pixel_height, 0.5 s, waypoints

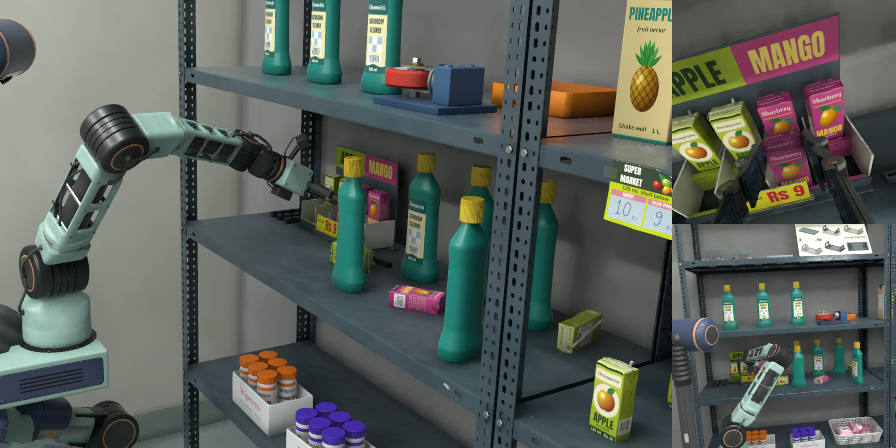R 22 435 1866, 75 46 47, 54 0 -84, 45. Base. Camera 532, 1 25 97, 100 -3 0

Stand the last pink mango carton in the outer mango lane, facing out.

R338198100500500500510
